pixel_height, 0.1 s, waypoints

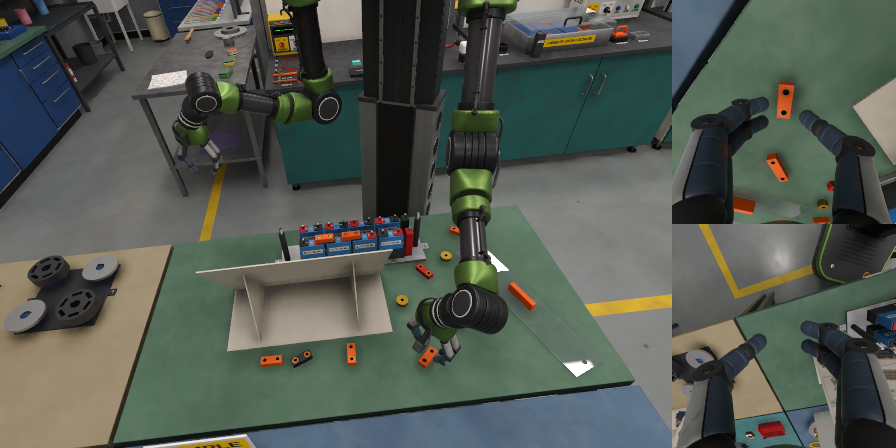R -423 595 891, 0 100 0, 99 0 -11, 38, tips 0 -28 146, 12 26 147, -12 26 146. L 156 803 425, 0 100 0, -73 -1 69, 33, tips 0 26 145, 12 -25 146, -12 -25 146. Base. Camera 859, -5 69 73, 100 7 0

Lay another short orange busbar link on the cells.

R204167265500500500499t500500500i500500500m500500500 L429347052500500500499t500499499i500500500m500500499 B500500500
